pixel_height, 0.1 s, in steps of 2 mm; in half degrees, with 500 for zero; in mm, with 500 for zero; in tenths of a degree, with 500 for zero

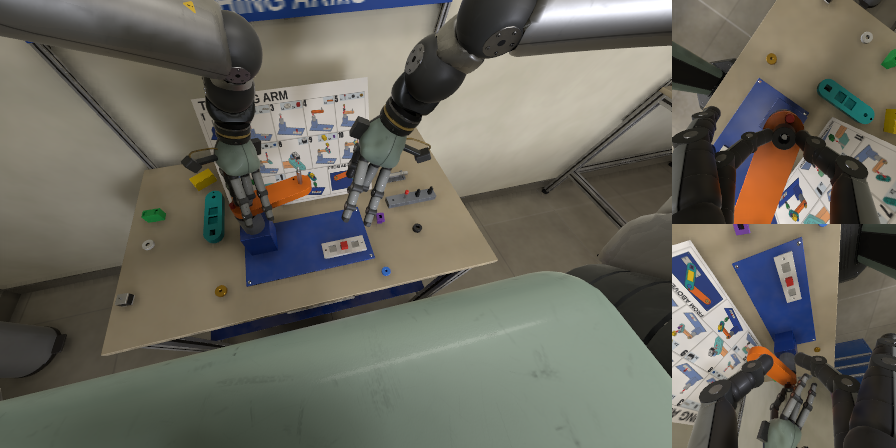R 33 376 326, -41 91 0, 1 0 -100, 23, tips 0 -22 144, 23 101 131, 0 19 146, -23 102 129. L -221 433 325, -23 95 -22, -69 1 72, 23, tips 0 21 145, 23 -78 145, 0 -19 146, -23 -88 141. Base. Camera 1487, 0 86 50, 100 0 0

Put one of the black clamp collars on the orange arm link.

R351179556500500500499t500500500i500502498m500500500r500500500 L238197525500500500485t500490497i500499499m500516495r500499499 B500500500
